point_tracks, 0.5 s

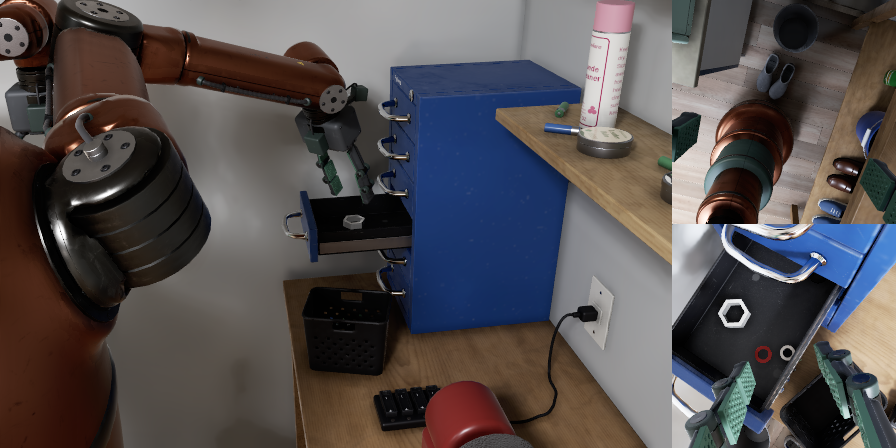R 27 -68 1283, 27 67 69, 81 24 -54, 60. L -405 -31 1035, 2 90 44, 99 -8 12, 138. Camera 823, -2 -90 -44
0: (332.1, 138.2, 1.200)
1: (332.1, 182.4, 1.305)
2: (367.0, 191.3, 1.262)
10: (51.7, 126.0, 0.983)
11: (121.0, 198.4, 1.045)
12: (12.7, 206.2, 1.025)

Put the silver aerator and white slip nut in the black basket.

0: (330.9, 148.5, 1.281)
1: (322.3, 187.1, 1.387)
2: (360.1, 191.2, 1.364)
10: (51.7, 125.9, 0.983)
11: (121.0, 198.3, 1.045)
12: (12.7, 206.1, 1.026)
